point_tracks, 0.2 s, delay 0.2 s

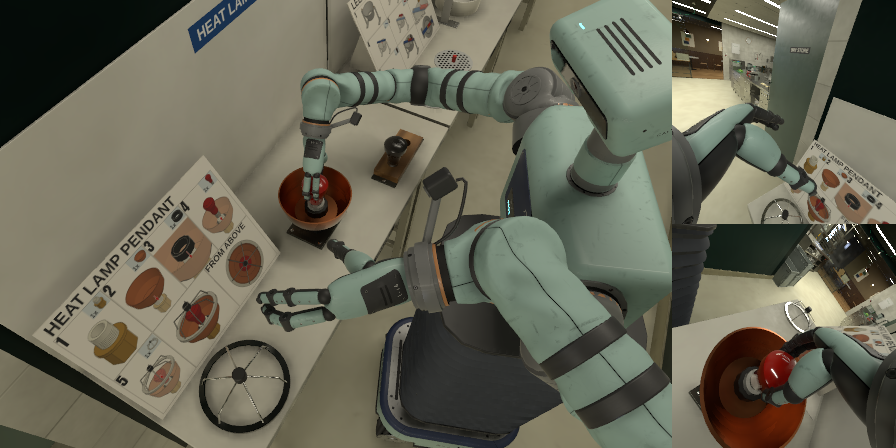R -42 -86 1003, 0 56 83, -24 81 -54, 50, tips 10 7 104, 20 69 105, 4 71 105. L -35 51 472, -68 -14 72, 66 -54 52, 81, tips 13 10 103, 18 -89 104, 3 -89 105. Base. Camera 935, 0 -56 -83
0: (313.4, 146.4, 0.903)
1: (320.0, 172.3, 1.022)
2: (311.5, 196.5, 0.984)
3: (0.010, 0.007, 0.104)
4: (0.020, 0.069, 0.105)
5: (0.004, 0.071, 0.105)
10: (389.8, 302.4, 0.385)
11: (333.9, 244.5, 0.498)
12: (266.0, 302.4, 0.446)
13: (0.013, 0.010, 0.103)
14: (0.018, -0.089, 0.104)
15: (0.003, -0.089, 0.105)
base: (0.000, 0.000, 0.000)

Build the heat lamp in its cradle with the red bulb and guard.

0: (312.2, 145.8, 0.905)
1: (318.8, 171.3, 1.025)
2: (310.2, 196.5, 0.985)
3: (0.009, 0.006, 0.104)
4: (0.020, 0.070, 0.106)
5: (0.004, 0.074, 0.105)
10: (388.9, 301.5, 0.386)
11: (333.3, 243.9, 0.499)
12: (265.4, 301.6, 0.447)
